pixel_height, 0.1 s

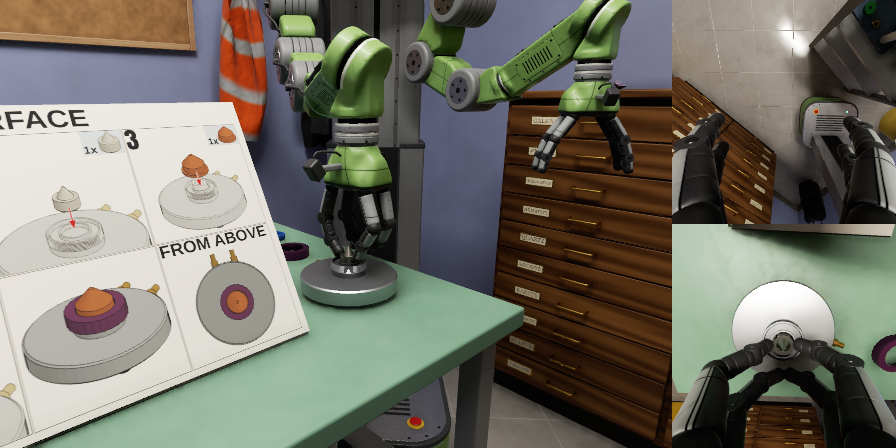R 28 211 641, 0 100 0, -70 0 71, 20, tips 18 -18 147, 18 18 146, -18 7 143, -18 -7 143. L 455 125 863, 0 100 0, -99 0 10, 126, tips 18 74 147, 18 -74 147, -18 -74 147, -18 74 147. Base. Camera 270, 0 26 96, 100 1 0

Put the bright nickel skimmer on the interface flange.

R356247059500500500502t500498500i500502500m500502500r500498500 L580164144500500500500 B500500500
